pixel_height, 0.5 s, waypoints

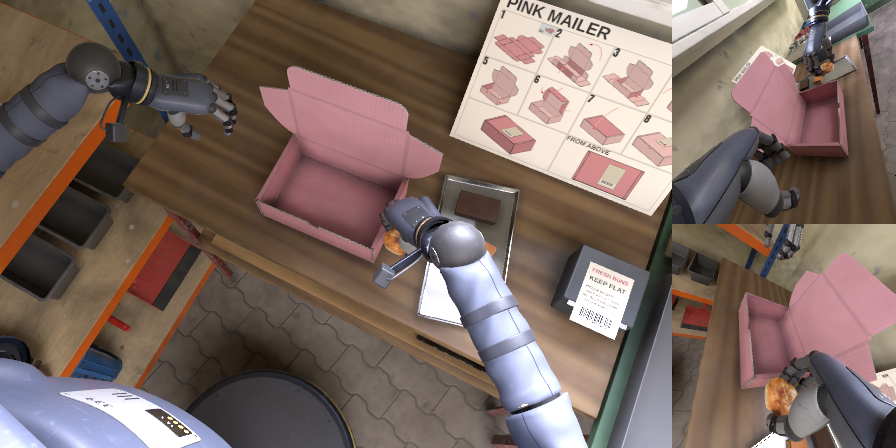R 62 867 316, 1 100 -1, -46 1 89, 46, tips 15 16 125, 21 77 126, 4 78 125, -13 72 122, -28 73 109. L -270 792 502, 8 100 1, -98 8 -17, 41, tips 15 -19 124, 21 -75 125, 4 -76 126, -12 -75 121, -27 -78 110. Base. Camera 981, -5 93 37, 100 6 0

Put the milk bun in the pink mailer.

R334198114501543500497t500502500i500499500m500500500r500500500l500500500 L210130189500500500501t500499500i500500500m500500500r500501500 B500500500
